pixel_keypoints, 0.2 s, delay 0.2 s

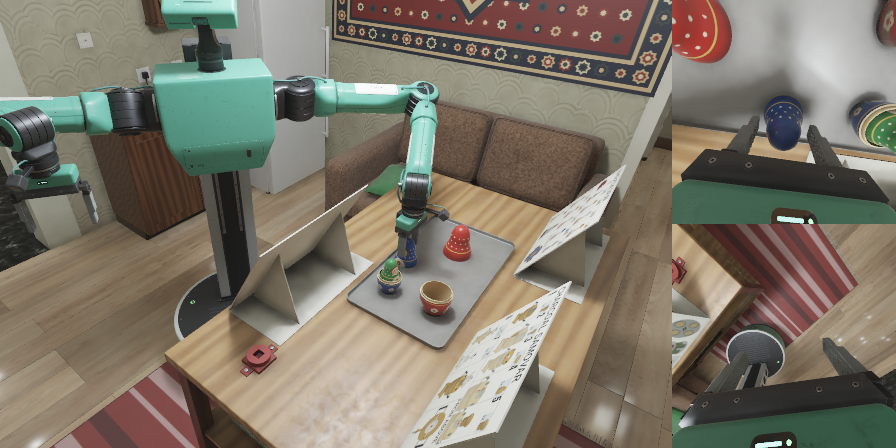R -587 -6 934, -2 83 56, -95 16 -26, 110. L 221 68 1332, -2 83 56, -62 43 -66, 71. Base. Camera 860, 2 -83 -56

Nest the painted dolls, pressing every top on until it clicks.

R208420500261487500194501500 L575484501566539510575527493 B500500500
